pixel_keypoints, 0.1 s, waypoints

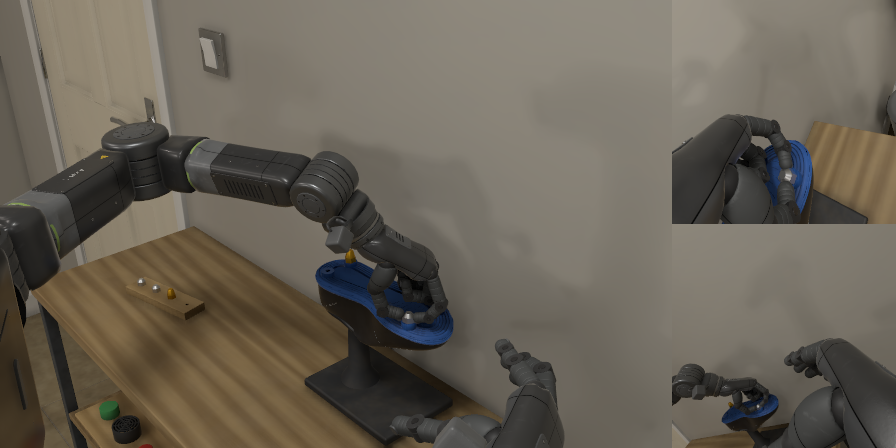R 106 144 689, -43 -15 89, 82 -47 31, 96, tips 15 -12 123, 21 106 124, 4 106 125, -13 107 122, -28 104 102. L 100 131 1074, 5 90 43, -100 4 4, 3, tips 17 -33 106, 25 -58 108, 7 -44 67, -10 -40 59, -21 -40 54. Base. Camera 785, -6 -90 -43

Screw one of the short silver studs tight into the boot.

R711827498567800499670692498 L573525498567641501579646494t503488493i495511493m500499496r500498496l500498497 B499500500
